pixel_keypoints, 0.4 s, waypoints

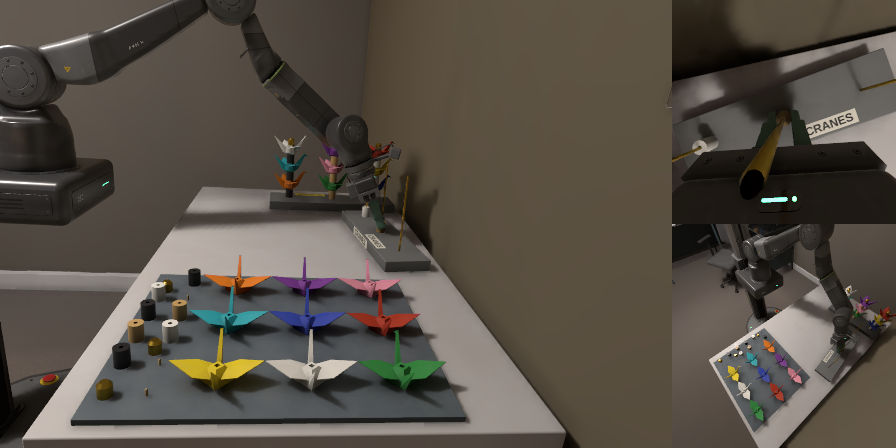R 105 -5 1122, 35 89 27, -3 30 -95, 20. Base. Camera 381, 7 -95 -31

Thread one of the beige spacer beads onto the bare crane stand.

R526426500542491506543501493 B500500500
